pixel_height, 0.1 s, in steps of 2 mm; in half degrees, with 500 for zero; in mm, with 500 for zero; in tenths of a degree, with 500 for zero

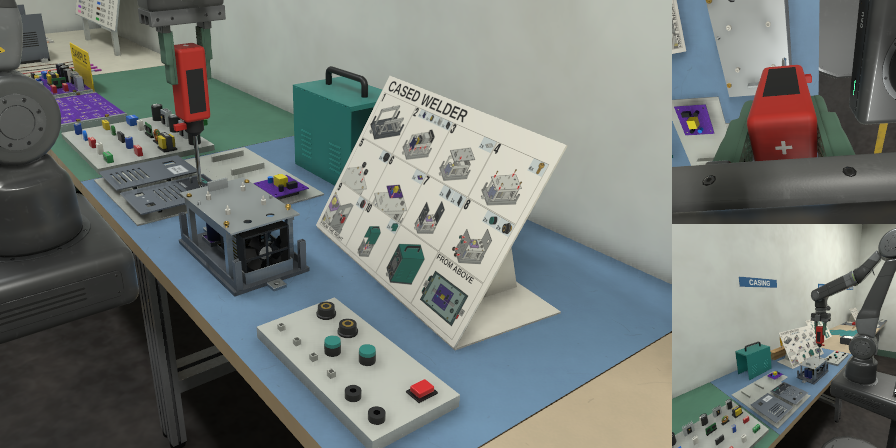R -217 222 961, 0 100 1, -81 0 -58, 42. Base. Camera 1339, 0 44 90, 100 0 0

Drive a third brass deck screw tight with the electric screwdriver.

R203080557500501500460 B500500500
